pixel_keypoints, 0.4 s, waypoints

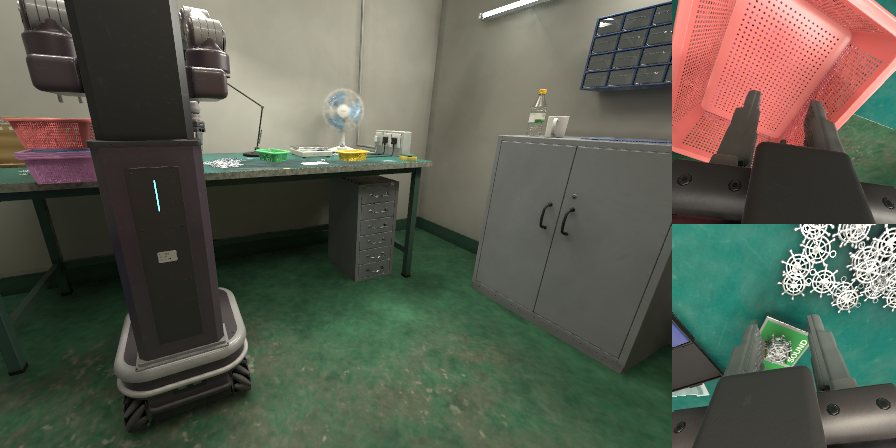R -667 -362 1455, -2 97 26, 90 13 -42, 42. L -919 -433 1059, -1 95 31, 79 -19 59, 42. Base. Camera 963, 2 -95 -32

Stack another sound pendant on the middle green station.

R365352518368391526367391506 L226255500 B500500500
